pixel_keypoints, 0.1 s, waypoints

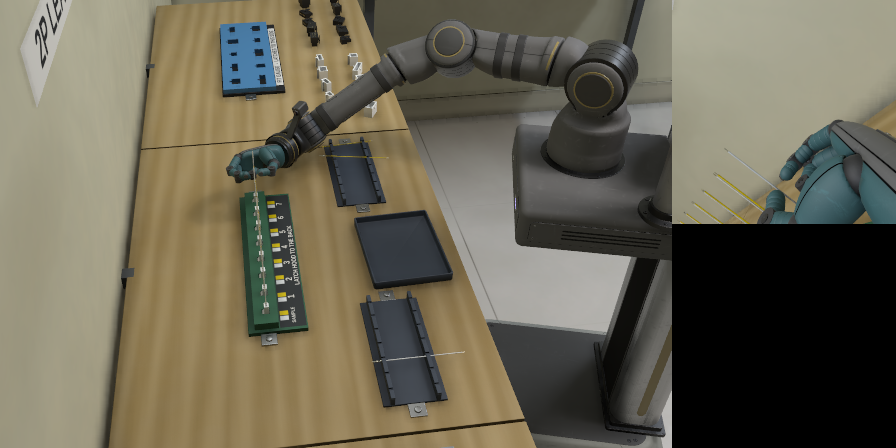R -138 -78 1279, 13 50 -86, -99 12 -8, 5, tips 15 26 90, 15 52 92, 5 36 61. Base. Camera 1647, 0 -78 -63

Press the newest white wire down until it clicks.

R415382498427424498409427498t500500500i500499500m500500501 B500500500
